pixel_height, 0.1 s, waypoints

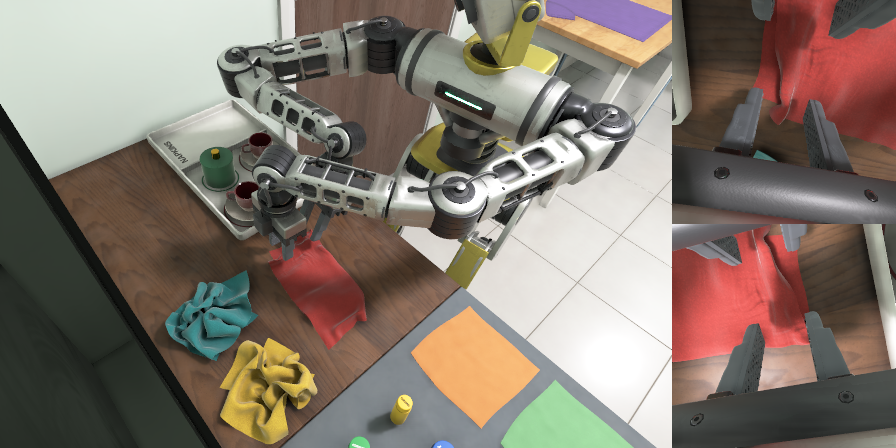R -19 704 585, -29 93 -23, -62 0 78, 36. L -73 706 537, 0 100 0, 62 0 -78, 36. Base. Camera 750, 4 76 65, 100 -5 0

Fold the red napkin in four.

R306227050500500500500 L284250048500500500500 B500500500
